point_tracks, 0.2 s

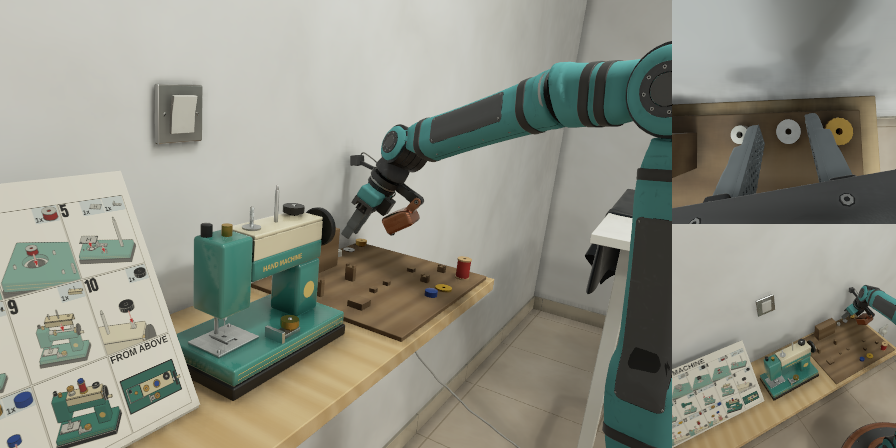R 36 13 1268, -50 76 41, 41 -21 89, 38. Base. Camera 405, 7 -96 -27
0: (378.9, 186.6, 1.219)
1: (345.8, 231.6, 1.243)
2: (355.7, 226.0, 1.294)
base: (0.000, 0.000, 0.000)

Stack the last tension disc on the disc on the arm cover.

0: (378.2, 194.9, 1.224)
1: (345.2, 239.6, 1.247)
2: (355.1, 233.7, 1.299)
